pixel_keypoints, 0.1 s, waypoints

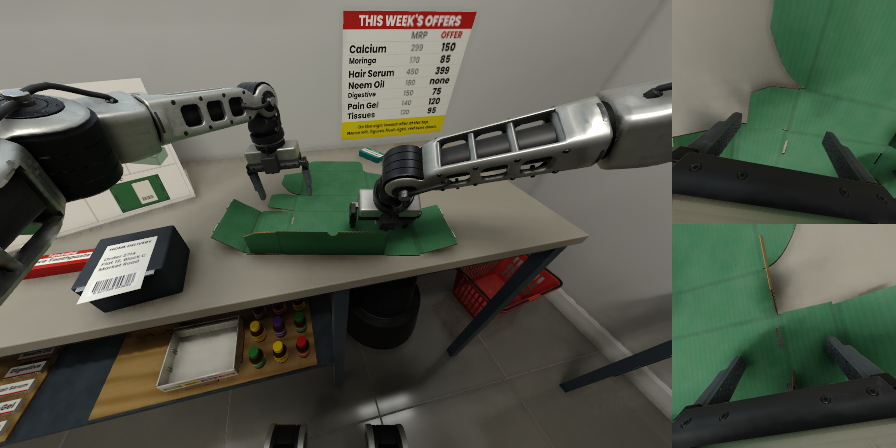R 99 -3 522, 0 35 94, 100 0 0, 110. L -127 -80 564, 12 74 66, 99 -8 -8, 110. Base. Head 0 42. Camera 364, 0 -74 -67

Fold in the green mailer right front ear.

R551473532512503527569504526 L436395547473456539428464541 B500500500 E504500
